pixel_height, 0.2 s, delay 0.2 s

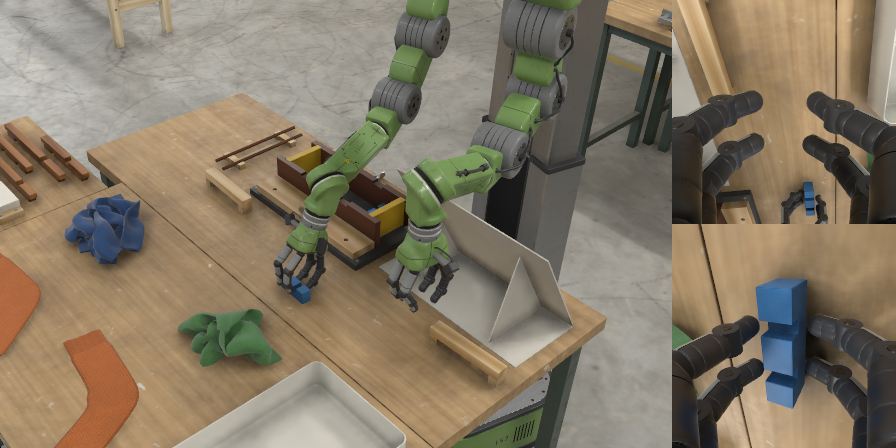R -87 1248 1442, -30 92 -25, 72 39 58, 34, tips 19 -25 146, 18 25 146, -18 24 147, -18 -24 147. L 162 1053 1182, 0 100 0, -85 0 -53, 30, tips 19 23 146, 18 -23 146, -18 -23 147, -18 23 146. Base. Camera 1273, 0 60 80, 100 -1 0

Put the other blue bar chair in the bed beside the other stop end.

R293282025500500500489t500505500i500494500m500492500r500508500 L418295220t500500500i500500500m500500500r500500500 B500500500
